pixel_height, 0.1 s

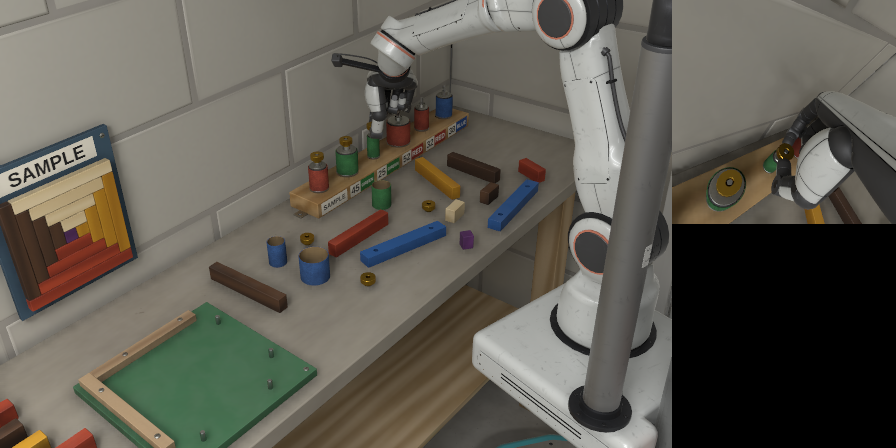R 44 735 1526, -14 99 1, 8 0 100, 8, tips 21 45 154, 25 86 156, 9 64 89, -15 61 79, -31 59 72. Base. Camera 832, -3 54 84, 100 5 0

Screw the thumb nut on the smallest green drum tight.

R373131096500501500501t500500500i500501500m500499501r500500500l501500500 B500500500
